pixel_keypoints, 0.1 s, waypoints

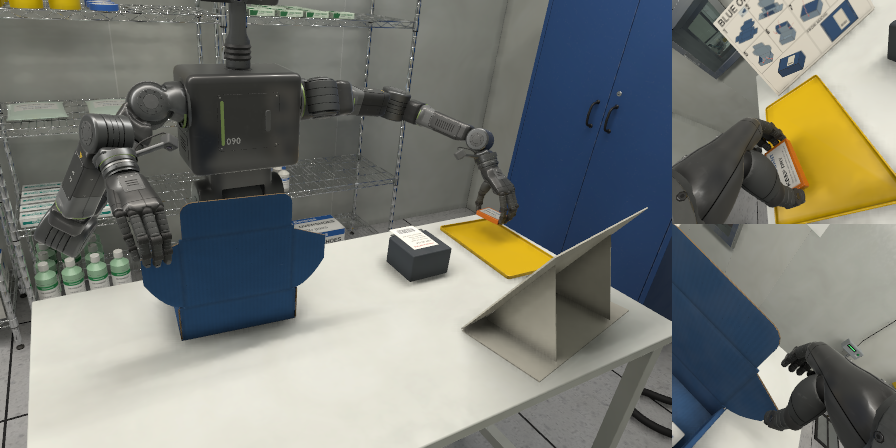R -313 46 839, 6 95 30, 62 20 -76, 71, tips 15 4 125, 21 90 126, 4 89 126, -12 90 122, -27 91 109. L 461 -30 1451, -6 89 44, -56 -40 73, 76, tips 16 -1 124, 21 -91 126, 4 -92 126, -13 -91 121, -27 -88 109. Base. Camera 658, 6 -89 -45

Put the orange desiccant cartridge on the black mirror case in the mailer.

R306437499310530497327548502t500501500i500499500m500499500r500500500l499501499 L642410431623463431646480436t500486501i500508500m500503500r500503500l500498500 B500500500
